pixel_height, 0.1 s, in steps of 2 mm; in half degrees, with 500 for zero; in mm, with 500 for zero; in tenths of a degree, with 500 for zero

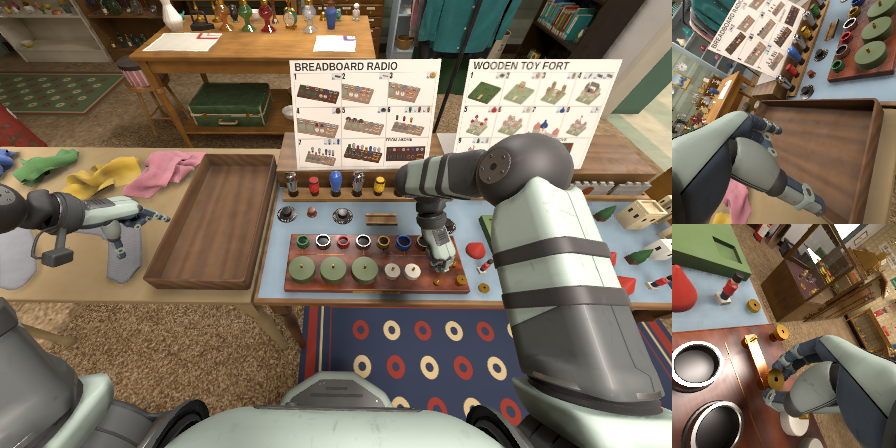R 253 583 315, 0 100 0, 42 0 -91, 21, tips 12 22 104, 20 57 106, 5 54 105, -8 36 47. L -380 421 282, 0 100 0, -52 0 -86, 61, tips 12 11 103, 13 -89 104, 5 -36 62, -9 -34 55. Base. Camera 1396, 0 80 59, 100 0 0

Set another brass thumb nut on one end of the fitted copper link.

R434259407501447499509t500495501i500505500m500506500r500500502 L143235488500500500501t500500500i500499500m500500500r500500500 B500500500
